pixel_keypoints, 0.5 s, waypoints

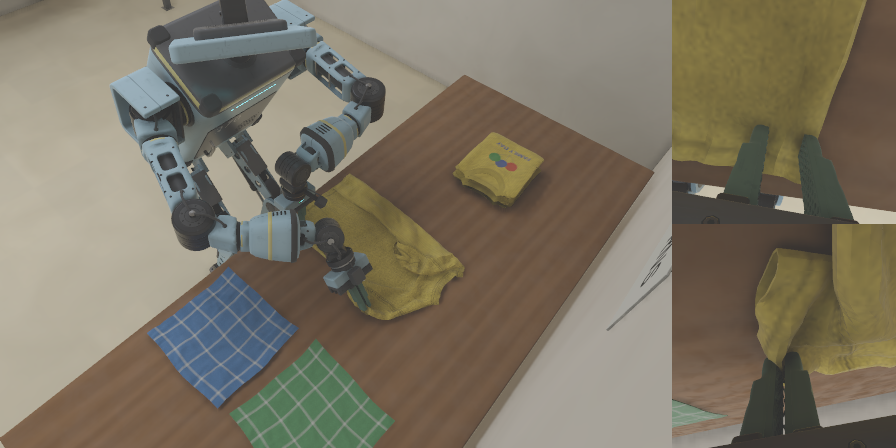R 71 201 1229, 42 84 34, 72 -54 44, 4. L -111 -6 1397, -1 64 77, -70 54 -46, 25. Base. Camera 1903, 4 -61 -79

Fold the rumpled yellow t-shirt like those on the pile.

R507560500523624499531612501 L459452503459499506465491500 B500500500
